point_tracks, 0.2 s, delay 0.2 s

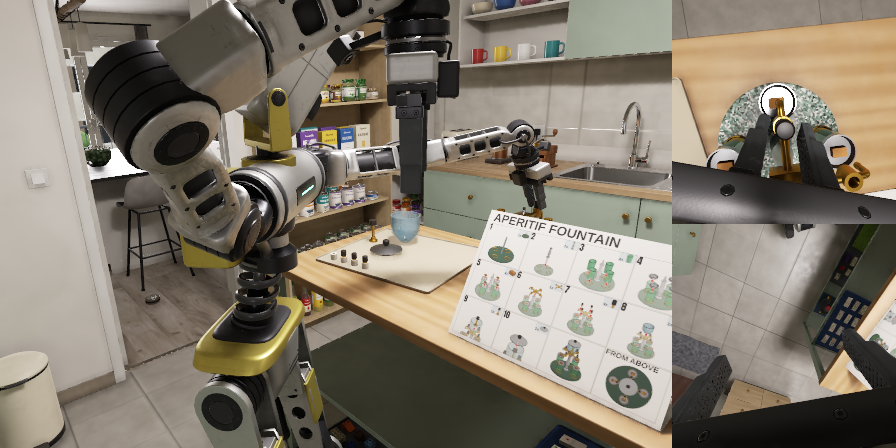R 88 -60 507, 5 96 29, 23 -29 93, 110. L 553 -57 1249, 37 85 37, 33 26 -91, 28. Base. Camera 555, -5 -96 -29
0: (414.2, 55.1, 0.473)
1: (409.6, 181.2, 0.447)
2: (417.2, 159.8, 0.568)
10: (526.3, 163.0, 1.204)
11: (542.2, 204.1, 1.227)
12: (529.4, 200.3, 1.271)
base: (0.000, 0.000, 0.000)

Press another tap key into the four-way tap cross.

10: (517.2, 148.4, 1.202)
11: (532.6, 190.3, 1.224)
12: (520.4, 187.0, 1.268)
